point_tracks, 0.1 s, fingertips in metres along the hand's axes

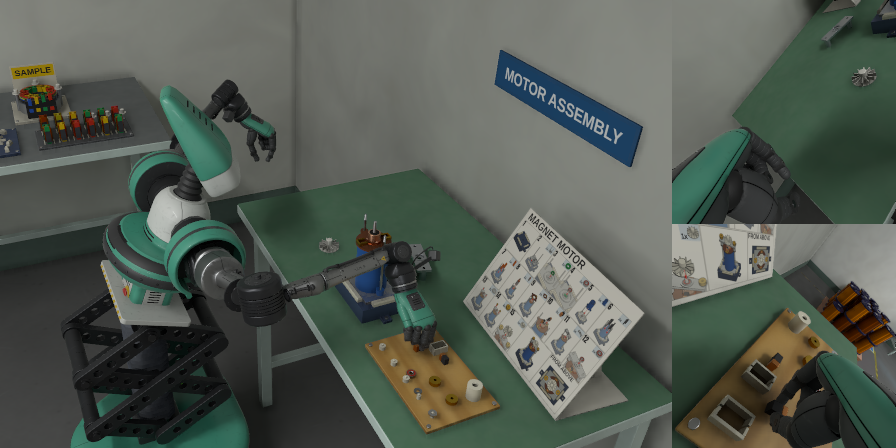R 193 277 1669, -4 84 54, 50 48 -72, 0, tips 15 36 124, 16 58 125, 6 44 68, -10 40 60, -21 39 55. L -220 -199 2144, -4 84 54, -100 -2 -4, 8, tips 15 -31 124, 15 -63 126, 7 -44 74, -10 -40 66, -22 -39 59. Base. Camera 1161, 3 -84 -54
0: (423.2, 301.7, 1.604)
1: (415.3, 339.6, 1.676)
2: (420.4, 344.8, 1.661)
3 thumb: (0.015, 0.036, 0.124)
4 index: (0.016, 0.058, 0.125)
5 middle: (0.006, 0.044, 0.068)
6 ring: (-0.010, 0.040, 0.060)
7 little: (-0.021, 0.039, 0.055)
10: (260.8, 119.6, 2.079)
11: (256.8, 156.3, 2.143)
12: (266.1, 156.6, 2.145)
13 thumb: (0.015, -0.031, 0.124)
14 index: (0.015, -0.063, 0.126)
15 middle: (0.007, -0.044, 0.074)
16 ring: (-0.010, -0.040, 0.066)
17 little: (-0.022, -0.039, 0.059)
base: (0.000, 0.000, 0.000)

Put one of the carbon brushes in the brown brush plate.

0: (423.4, 301.5, 1.604)
1: (415.5, 339.4, 1.676)
2: (420.5, 344.6, 1.661)
3 thumb: (0.016, 0.047, 0.121)
4 index: (0.018, 0.048, 0.122)
5 middle: (0.006, 0.044, 0.065)
6 ring: (-0.010, 0.041, 0.057)
7 little: (-0.021, 0.040, 0.053)
10: (260.8, 119.6, 2.079)
11: (256.9, 156.3, 2.143)
12: (266.0, 156.5, 2.145)
14 index: (0.015, -0.062, 0.125)
17 little: (-0.021, -0.039, 0.059)
